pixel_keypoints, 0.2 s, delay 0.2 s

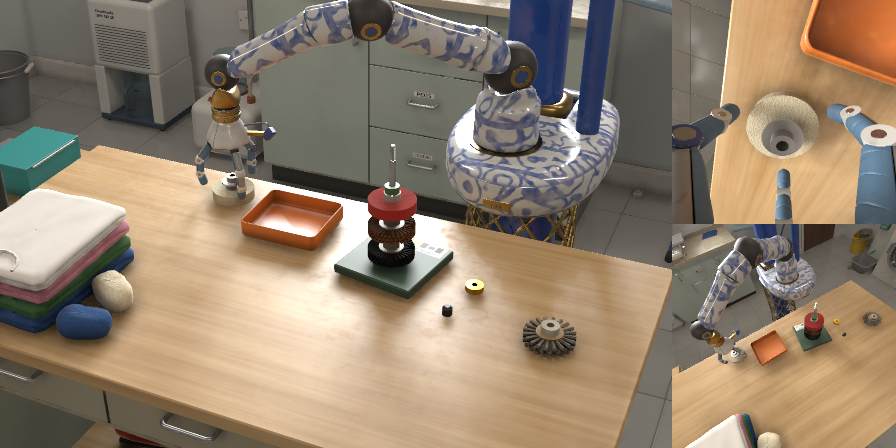R -225 -96 2226, 3 85 52, -61 43 -67, 109, tips 0 -63 147, 54 31 147, -55 31 147. Base. Camera 1105, -2 -86 -52

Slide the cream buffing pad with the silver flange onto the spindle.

R393372505413431502380461508t500514500i491495500m510495500 B500500500
